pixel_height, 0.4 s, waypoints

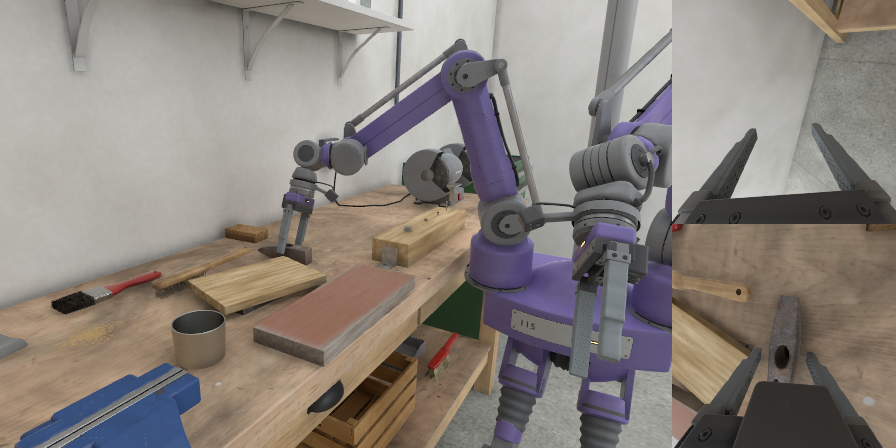R -113 361 1074, -21 94 -27, 43 34 84, 66. L 267 254 416, -31 73 -61, 16 67 72, 80. Camera 389, 0 26 96, 100 -1 0

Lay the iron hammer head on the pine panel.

R288249029500500500460 L592357135
